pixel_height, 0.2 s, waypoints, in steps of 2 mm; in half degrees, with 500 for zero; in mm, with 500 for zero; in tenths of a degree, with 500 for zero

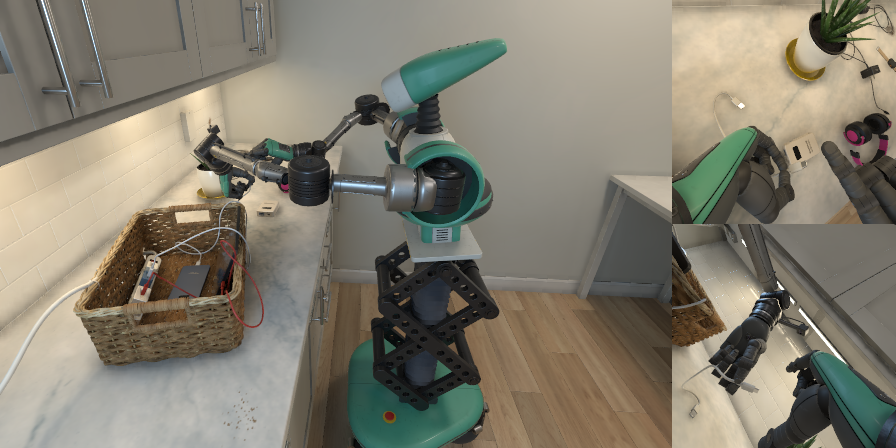R -268 402 1158, -85 52 1, -47 -76 -44, 66, tips 15 -8 124, 15 102 125, 6 44 74, -10 40 66, -22 39 59. L -261 452 1105, 74 49 47, 64 -72 -26, 0, tips 18 -38 107, 19 -51 108, 7 -44 70, -10 -41 63, -22 -40 57. Base. Camera 1494, 0 47 88, 100 -1 0

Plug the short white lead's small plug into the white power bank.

R254168539503488489483t500513500i500489501m500500500r500500500l500500500 L253190514492499511500t500496498i501505498m500500500r500500500l500500500 B500500500
